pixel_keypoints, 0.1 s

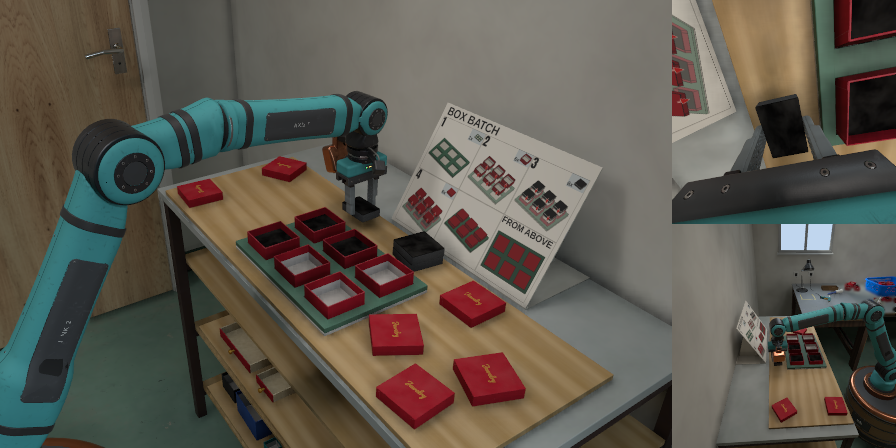R 58 -44 1519, 0 87 50, -81 30 -51, 51. Camera 780, 0 -86 -50

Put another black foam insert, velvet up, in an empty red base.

R519380469530447469507459471
